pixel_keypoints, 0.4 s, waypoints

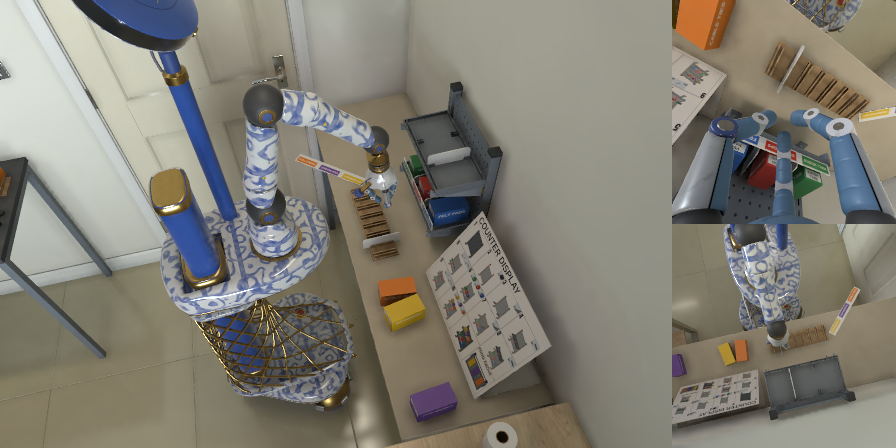R 147 -74 1550, 17 59 79, -22 -76 61, 20, tips 0 -18 146, 15 9 146, -16 9 147. Base. Camera 2217, -8 -61 -79

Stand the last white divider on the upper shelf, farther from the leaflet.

R539476577545518572541501574t500501500i500500500m500500500 B500500500
